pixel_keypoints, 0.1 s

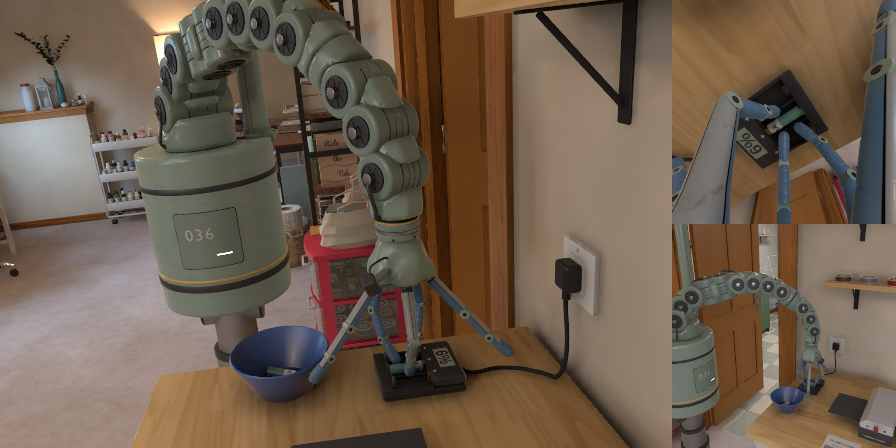R 104 203 830, 10 95 30, -9 -30 95, 27, tips 0 -19 191, 137 -44 167, 12 16 192, -11 16 191, -136 -44 167. Camera 488, -11 -95 -31

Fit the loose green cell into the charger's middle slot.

R573585500571711495565685501t500500500i503499497m500500501r499502501l497499497
